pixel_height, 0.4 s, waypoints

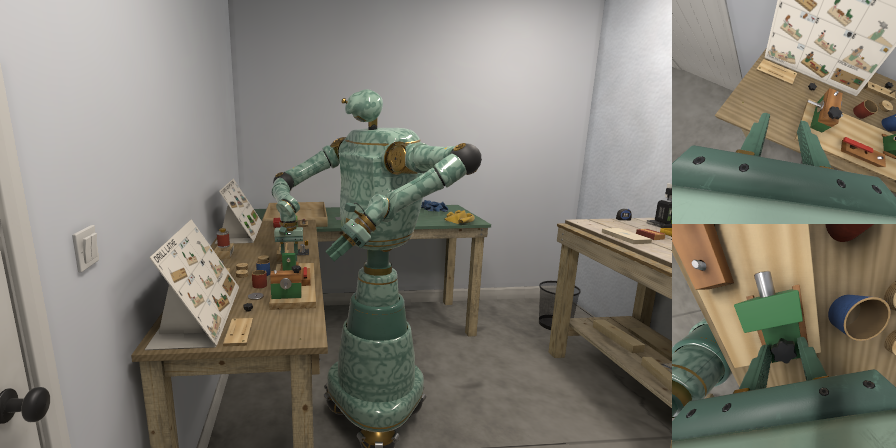R -190 557 1664, 0 100 0, -100 0 -9, 38. L -14 416 1273, -74 64 -21, -27 -1 96, 40. Base. Camera 619, 0 24 97, 100 1 0

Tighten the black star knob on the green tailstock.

R289257062500506500462 L331253203 B500500500
